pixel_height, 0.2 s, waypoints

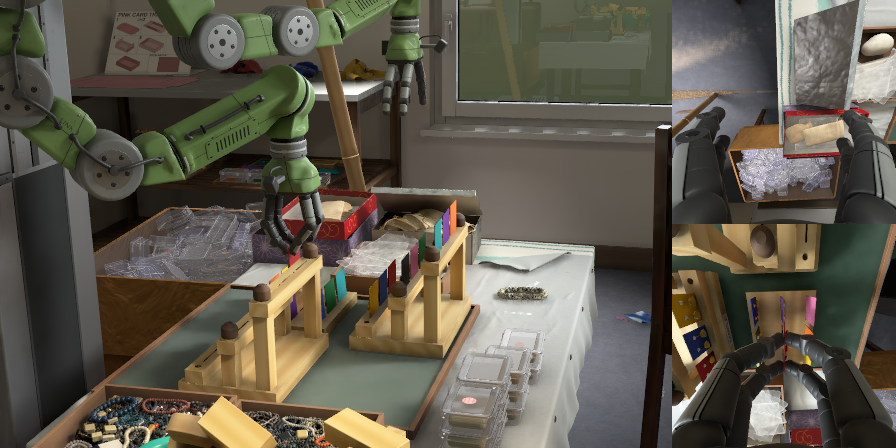R -84 476 1575, 1 100 2, -95 1 32, 0, tips 18 -5 146, 18 7 146, -18 6 146, -18 -6 146. L 138 328 2091, 0 100 0, -35 0 -94, 126, tips 18 74 147, 18 -74 147, -18 -74 147, -18 74 147. Base. Camera 621, -1 27 96, 100 3 0

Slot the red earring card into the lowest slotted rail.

R272250149503500498500t500511494i500485492m500485493r500514493 L404103294500500500500 B500500500
